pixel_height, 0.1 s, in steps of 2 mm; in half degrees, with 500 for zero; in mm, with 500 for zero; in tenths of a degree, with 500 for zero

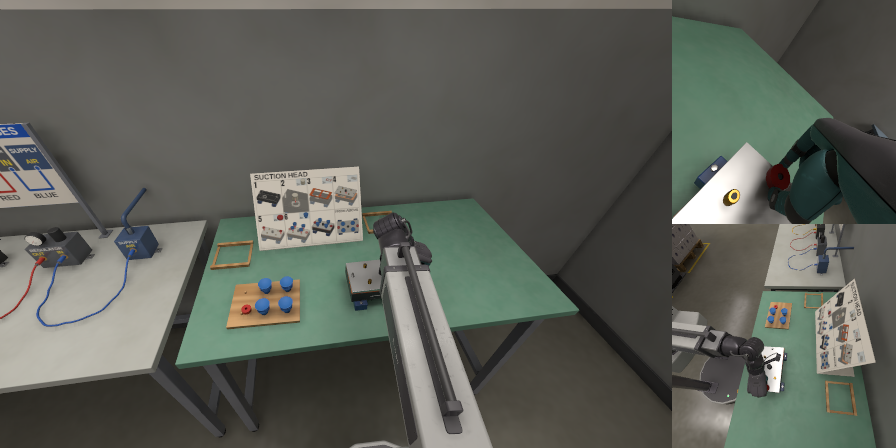R 249 664 588, 0 100 0, 97 0 23, 6, tips 13 27 122, 15 64 122, 6 33 80, -8 29 72, -17 30 63. Base. Camera 1612, 0 63 77, 100 0 0

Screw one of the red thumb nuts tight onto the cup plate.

R411266474499519500494t506531487i505473490m501499496r500499496l501499497 B500500500
